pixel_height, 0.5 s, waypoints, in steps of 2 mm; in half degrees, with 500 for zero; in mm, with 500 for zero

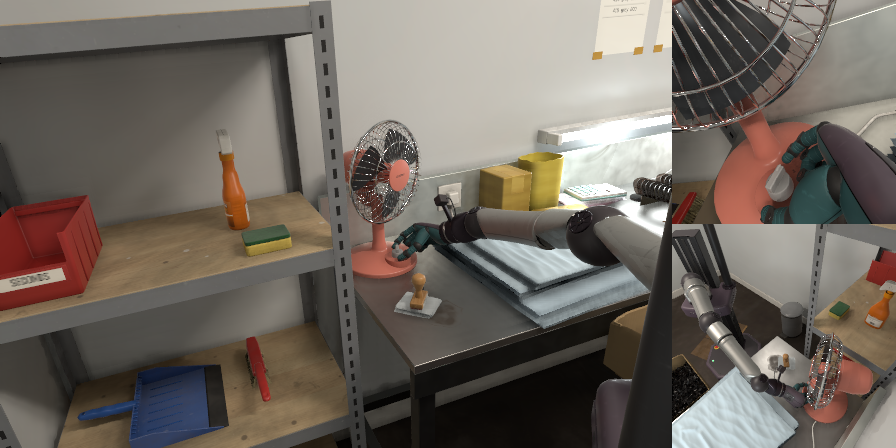R 126 531 1074, -81 58 -7, -11 -3 99, 35, tips 15 12 125, 15 80 125, 7 44 69, -10 41 62, -22 40 56. Camera 1382, -3 38 93, 100 8 0

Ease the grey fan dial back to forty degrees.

R404242436500500500499t500501500i500500500m499500505r500500503l500500502
